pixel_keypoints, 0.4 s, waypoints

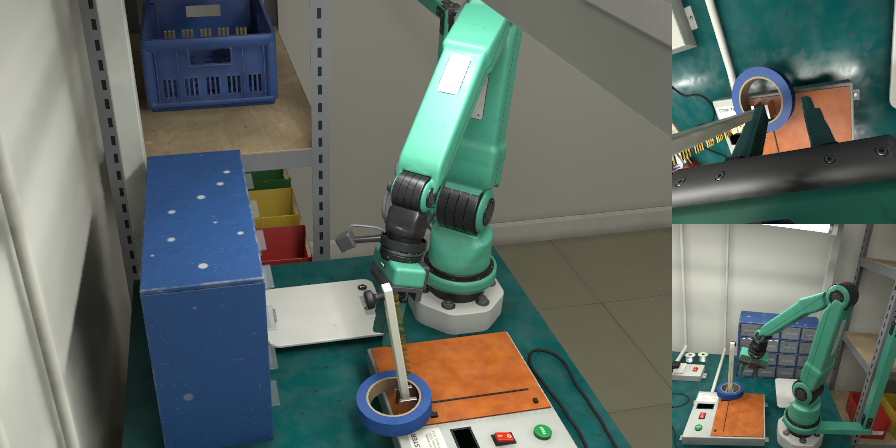R 75 163 1141, -17 95 25, -22 -29 93, 40. Camera 864, 0 -86 -51

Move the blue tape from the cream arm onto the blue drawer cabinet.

R557596508558715518527692499
